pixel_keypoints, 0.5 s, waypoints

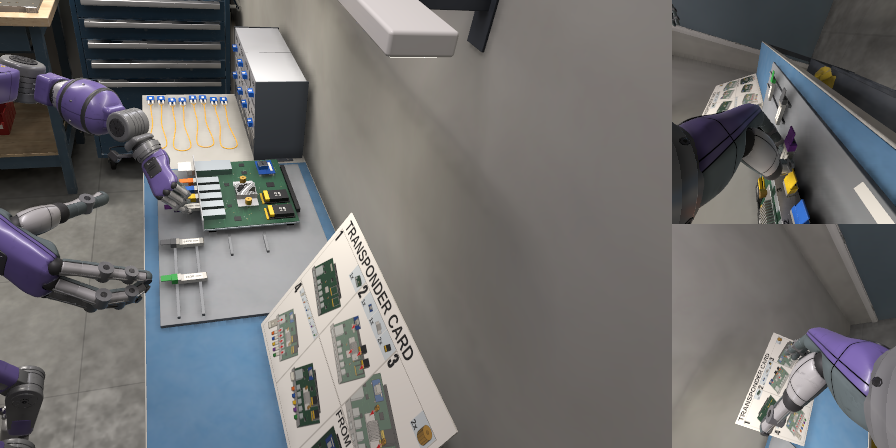R -240 16 589, 68 -13 72, 53 76 -37, 96, tips 15 -12 123, 21 106 124, 4 106 125, -13 107 122. L -349 -43 1253, 53 55 65, -26 -62 74, 4, tips 15 -34 124, 15 -62 126, 7 -45 63, -10 -42 57. Base. Camera 815, 11 -78 -61

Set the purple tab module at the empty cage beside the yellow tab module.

R160549501264463501304583501 L320425505358468502358474506t501487496i502514495m500500500r500501501 B500500500
